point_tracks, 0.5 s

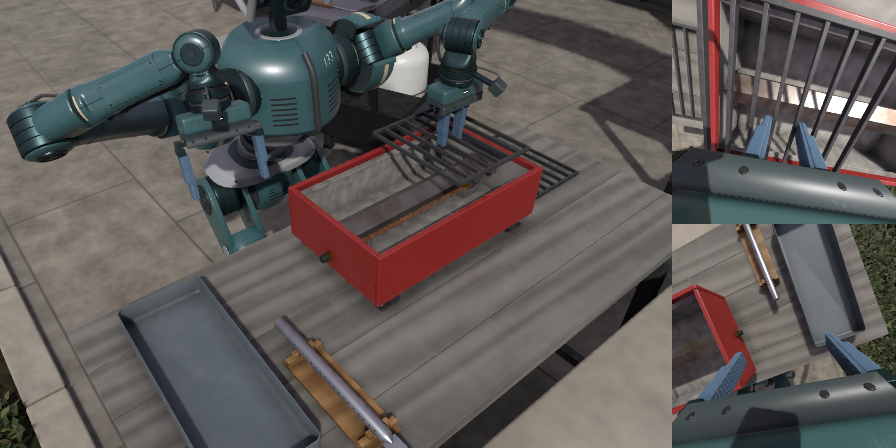R -175 -71 956, 17 91 38, -88 31 -35, 110. L 231 -179 1182, 1 78 62, -79 39 -47, 33. Base. Camera 799, -2 -78 -62
0: (210.7, 108.0, 0.910)
1: (265.4, 168.7, 0.979)
2: (190.6, 191.2, 0.933)
10: (455.7, 80.2, 1.107)
11: (439.3, 139.4, 1.169)
12: (457.6, 131.1, 1.195)
base: (0.000, 0.000, 0.000)

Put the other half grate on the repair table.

0: (210.6, 107.9, 0.910)
1: (265.2, 168.7, 0.979)
2: (190.4, 191.0, 0.933)
10: (496.1, 60.7, 1.171)
11: (483.7, 115.6, 1.241)
12: (490.2, 112.6, 1.251)
